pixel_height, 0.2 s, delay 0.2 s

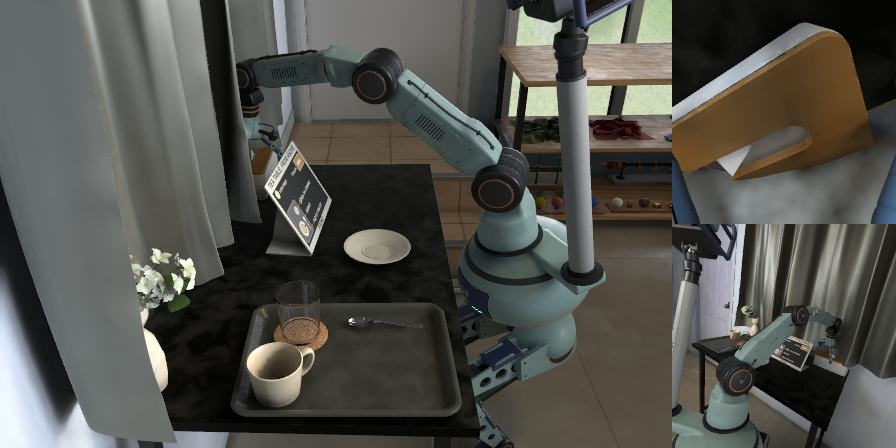R -266 655 1518, -13 99 2, -89 -11 -45, 142, tips 0 -101 134, 88 51 135, -87 50 135. Base. Camera 725, -2 49 87, 100 3 0

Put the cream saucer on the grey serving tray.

R246144136500500499500t500493494i507504494m491505493 B500500500
